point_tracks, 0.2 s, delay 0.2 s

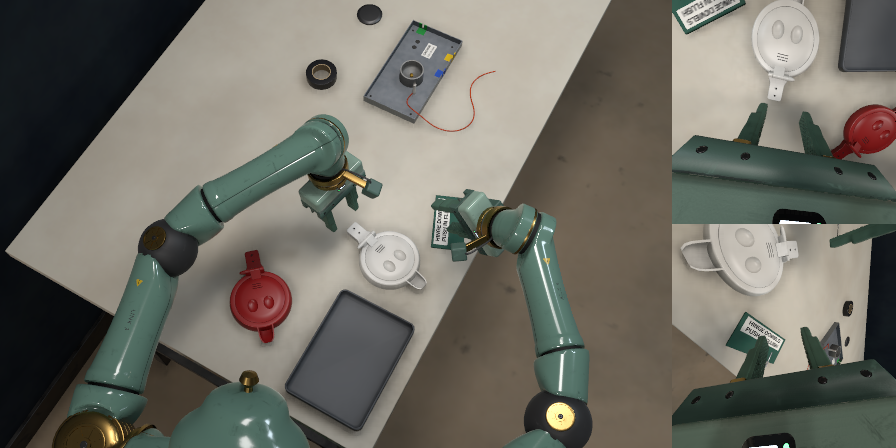R 198 -14 1384, -48 -13 86, -55 -72 -42, 46. L 10 -18 1382, 17 52 84, -68 67 -28, 46. Camera 1331, -3 -42 -91
0: (490.1, 224.5, 1.280)
1: (454.9, 228.7, 1.398)
2: (436.9, 201.8, 1.370)
10: (328.8, 174.6, 1.281)
11: (328.0, 225.4, 1.373)
12: (353.2, 200.6, 1.391)

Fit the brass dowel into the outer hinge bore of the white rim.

0: (492.7, 224.7, 1.279)
1: (457.1, 229.2, 1.397)
2: (439.1, 202.3, 1.369)
10: (327.9, 173.0, 1.278)
11: (327.0, 224.3, 1.369)
12: (352.2, 199.6, 1.388)
